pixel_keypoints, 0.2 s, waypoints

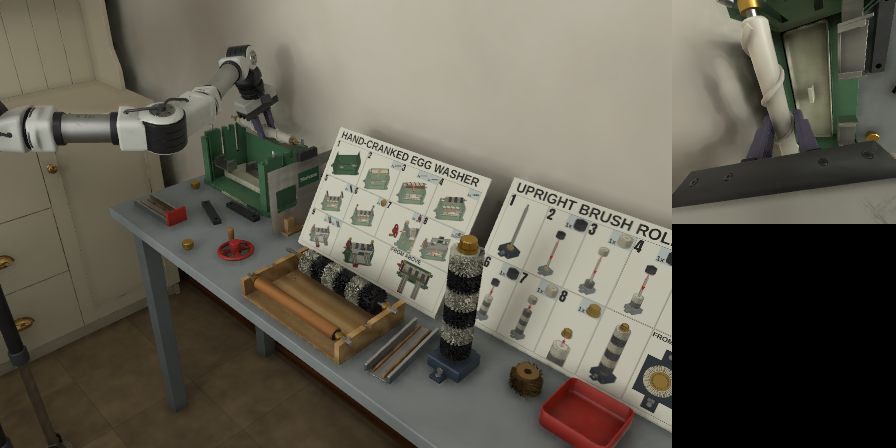R -194 -259 1619, 21 72 66, -68 59 -44, 28. Base. Camera 1529, 0 -87 -49

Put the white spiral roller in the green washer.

R416306500433357499425367503 B500500500
